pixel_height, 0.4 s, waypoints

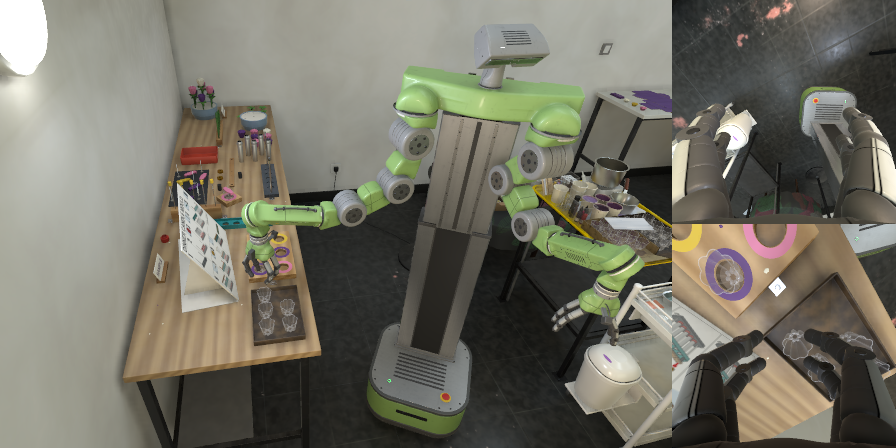R -219 1018 1104, 0 100 1, 87 1 -49, 45, tips 18 -30 146, 18 31 147, -18 31 147, -18 -30 147. L 737 934 815, 0 100 0, -95 0 31, 126, tips 18 74 147, 18 -74 147, -18 -74 147, -18 74 147. Base. Camera 1122, 2 58 81, 100 -4 0

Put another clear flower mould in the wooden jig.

R263283083499483500499t500500500i500500500m500500500r500500500 L583329188500500500500 B500500500
